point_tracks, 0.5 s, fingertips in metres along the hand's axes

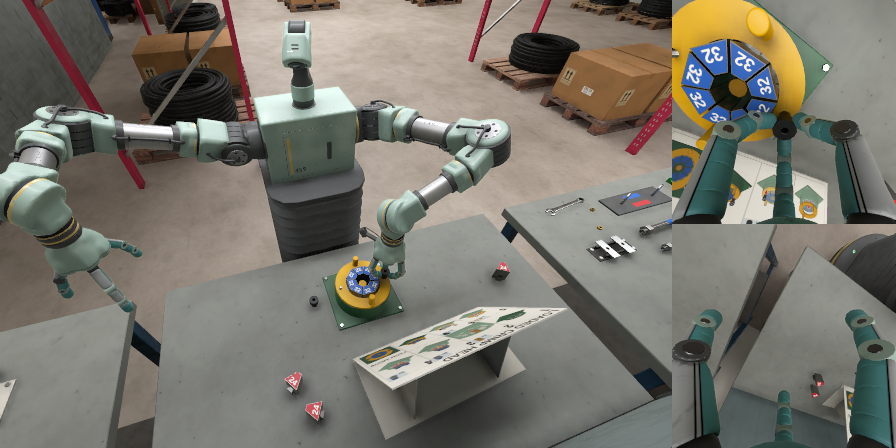R -479 124 638, 0 69 73, 95 -22 20, 142, tips 0 -82 147, 71 41 147, -71 41 147. L 148 142 900, 0 68 73, 16 -72 67, 22, tips 0 20 147, 16 -9 146, -16 -9 146. Base. Camera 1702, 0 -69 -73
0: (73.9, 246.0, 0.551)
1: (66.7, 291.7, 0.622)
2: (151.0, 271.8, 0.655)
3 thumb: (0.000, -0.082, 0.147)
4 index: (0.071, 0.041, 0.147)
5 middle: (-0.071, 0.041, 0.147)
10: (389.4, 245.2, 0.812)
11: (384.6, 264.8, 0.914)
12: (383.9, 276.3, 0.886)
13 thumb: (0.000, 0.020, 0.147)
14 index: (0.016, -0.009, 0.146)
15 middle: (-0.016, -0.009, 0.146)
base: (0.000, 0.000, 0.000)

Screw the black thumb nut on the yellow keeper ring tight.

0: (73.9, 246.2, 0.551)
1: (66.5, 291.9, 0.622)
2: (150.9, 272.0, 0.655)
10: (389.5, 245.4, 0.811)
11: (385.6, 267.1, 0.907)
12: (383.3, 274.1, 0.890)
13 thumb: (0.000, 0.011, 0.143)
14 index: (0.007, -0.001, 0.141)
15 middle: (-0.006, -0.004, 0.141)
